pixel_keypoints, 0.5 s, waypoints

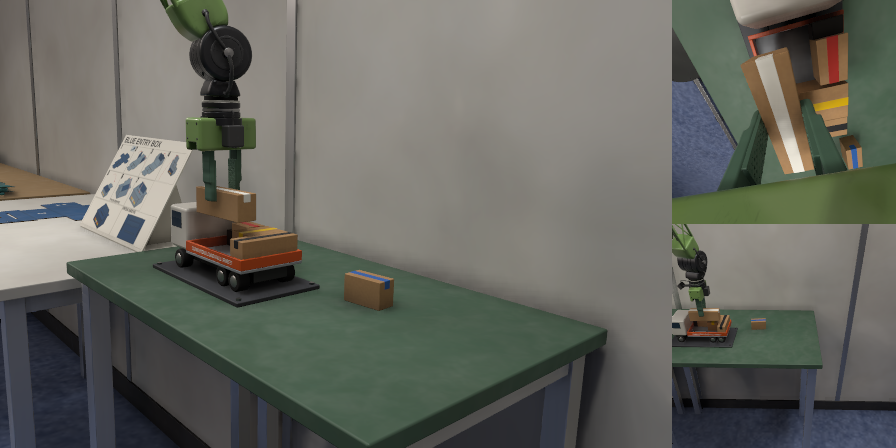R -196 -42 1048, -2 98 19, 73 -12 67, 36. Base. Camera 313, 3 -98 -19

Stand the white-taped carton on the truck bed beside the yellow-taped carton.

R377373510367479513390474507 B500500500
